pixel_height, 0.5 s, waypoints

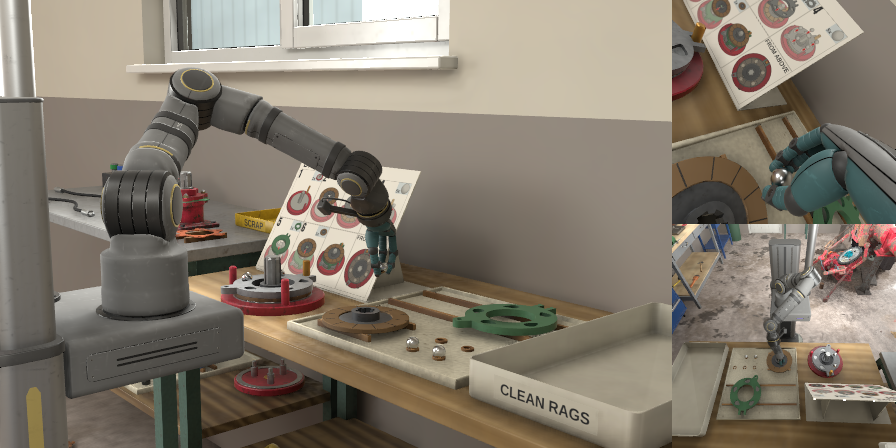R 83 349 1565, 0 100 0, 50 0 86, 14, tips 13 26 104, 20 52 106, 5 54 105. Base. Camera 460, 0 17 99, 100 0 0

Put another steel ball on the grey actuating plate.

R313247119500465501498t500501500i500500500m500500501 B500500500
